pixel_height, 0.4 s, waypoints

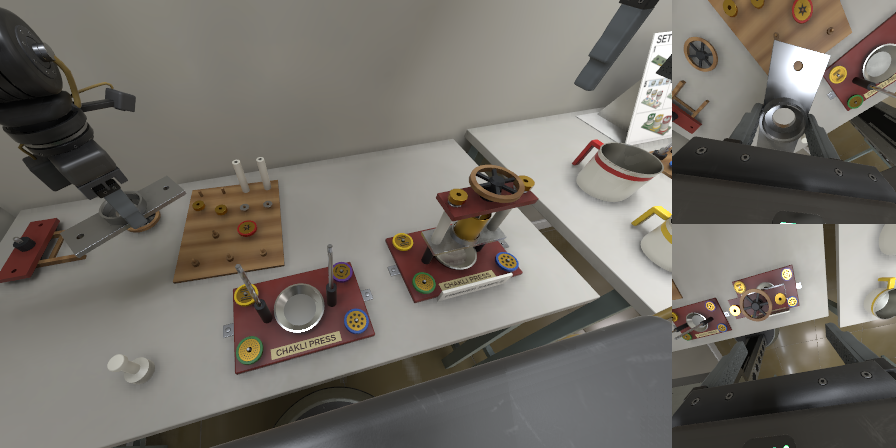R 339 128 327, 0 100 0, 97 0 24, 110. L -324 306 277, -1 100 0, 77 1 -64, 58. Base. Camera 537, 0 78 63, 100 0 0

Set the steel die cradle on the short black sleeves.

R634070409500500500500 L206219256499546499491 B500500500
